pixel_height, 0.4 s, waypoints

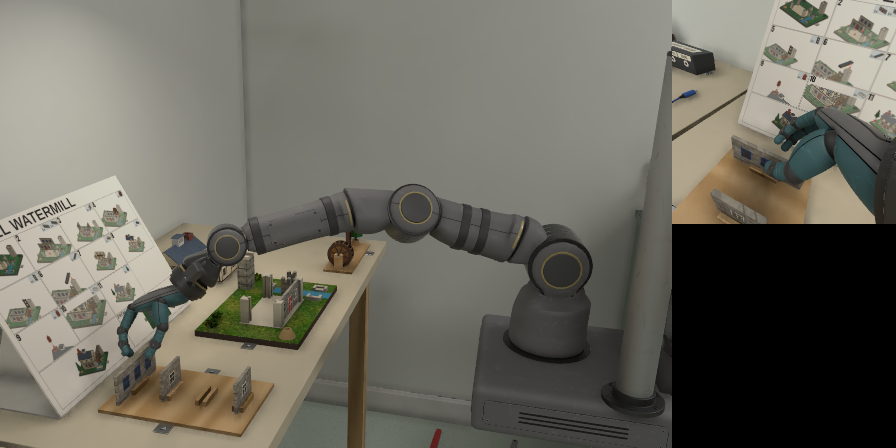R -307 501 921, -14 84 -53, -97 -1 25, 24, tips 13 21 104, 20 58 105, 5 58 105. Base. Camera 566, 0 30 95, 100 -1 0

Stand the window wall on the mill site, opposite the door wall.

R134364046500500500501t500500501i500500500m500500500 B500500500
